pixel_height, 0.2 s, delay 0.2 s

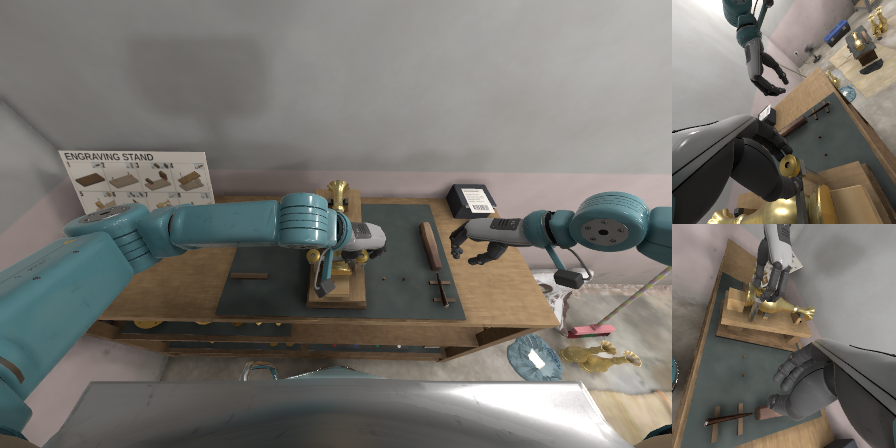R 291 440 252, 0 100 0, -76 0 65, 16, tips 16 31 124, 24 62 125, 7 62 125. L 56 433 249, -1 98 17, -93 5 -35, 34, tips 15 -23 125, 23 -71 126, 6 -71 125. Base. Head 0 52. Camera 642, 0 79 61, 100 0 0

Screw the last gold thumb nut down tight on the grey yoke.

R465255202500500500501t500499500i500500500m500500500 L362254210501402482499t500500500i500500500m500500500 B500500500
